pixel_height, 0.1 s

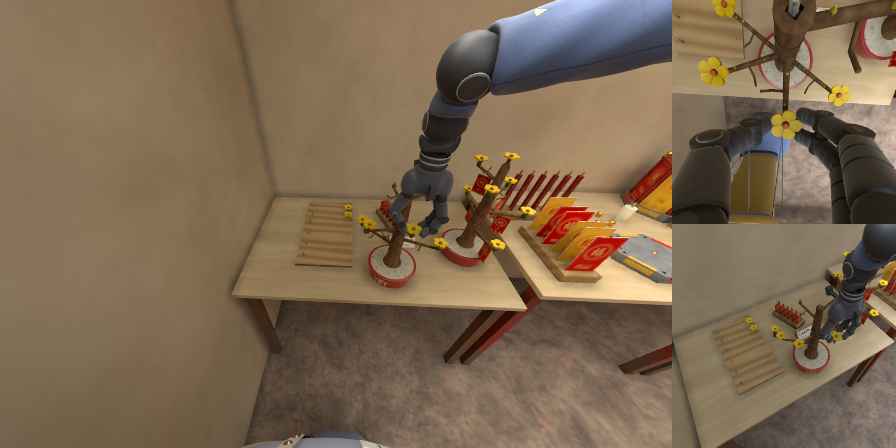R 203 397 440, 0 100 1, 100 0 -6, 27, tips 0 -26 176, 15 25 178, -15 24 178. Base. Head 3 41. Camera 719, 0 66 75, 100 0 0

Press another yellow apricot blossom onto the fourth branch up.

R412228315500500500485t500512496i500490497m500491497 B500500500
